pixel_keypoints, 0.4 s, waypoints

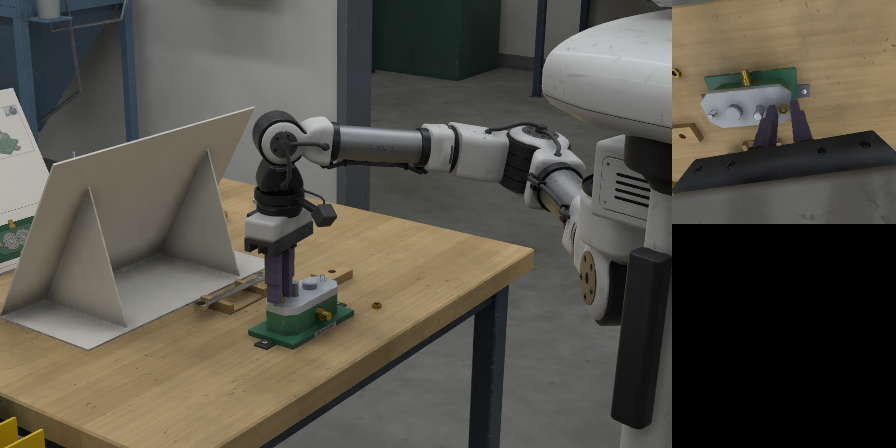R -80 95 1589, -1 95 32, -47 28 -84, 19. Base. Camera 683, 0 -94 -33

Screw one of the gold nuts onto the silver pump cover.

R443478500448591501438605499 B500500500
